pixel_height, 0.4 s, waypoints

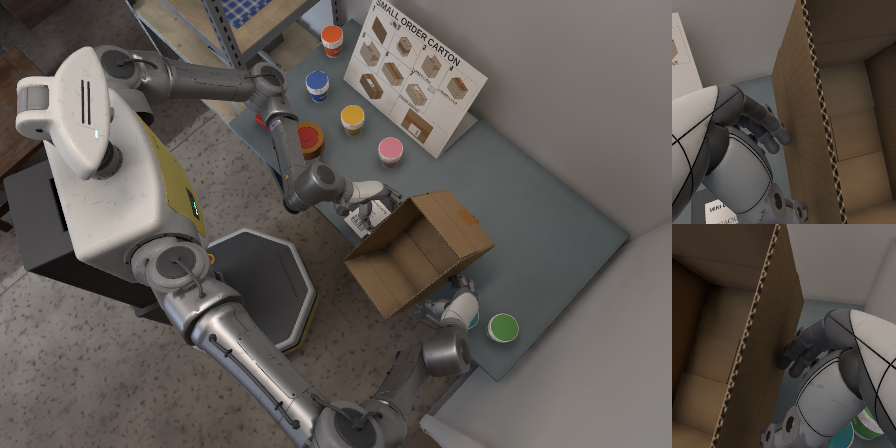R 171 1158 209, -30 87 40, 83 2 56, 59, tips 12 13 134, 25 88 135, 6 89 135, -11 89 131. L 43 1161 393, 30 84 -45, -81 -2 -59, 60, tips 12 -13 134, 25 -89 136, 7 -89 135, -11 -90 131. Base. Camera 1374, -7 95 32, 100 7 0

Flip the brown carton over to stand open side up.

R439290212501498500501t500500500i503501500m500500500r500500500 L384222210500502500501t500500500i503500500m500500500r500500500 B500500500
